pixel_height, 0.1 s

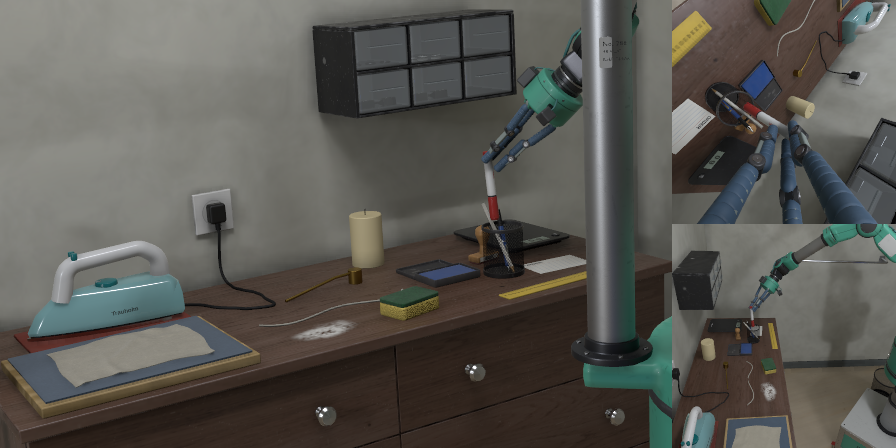R 278 397 2138, -64 70 31, -71 -38 -59, 20. Camera 631, -2 23 97, 100 7 0

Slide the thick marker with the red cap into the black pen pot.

R493166217500500500480
